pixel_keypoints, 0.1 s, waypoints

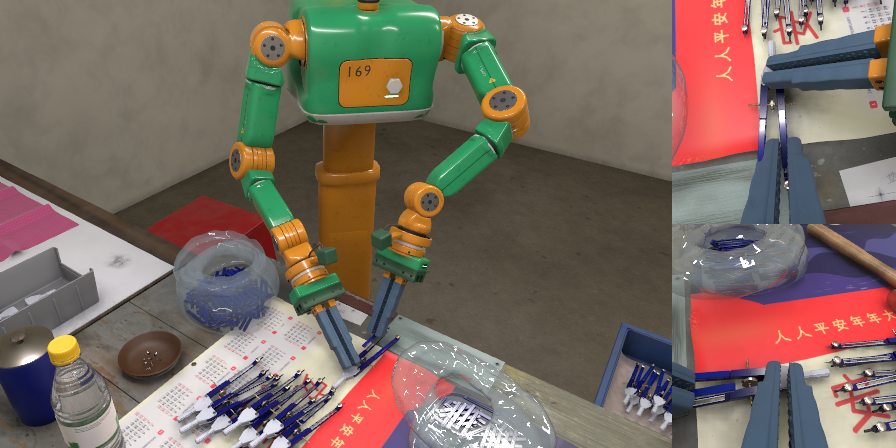R 21 216 854, 44 85 -29, -83 27 -48, 6. L 70 174 898, -32 94 12, -78 -33 54, 5. Camera 1412, 1 -85 -53

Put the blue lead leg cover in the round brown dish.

R477588493519678506505691500 L569551493534641502549654496
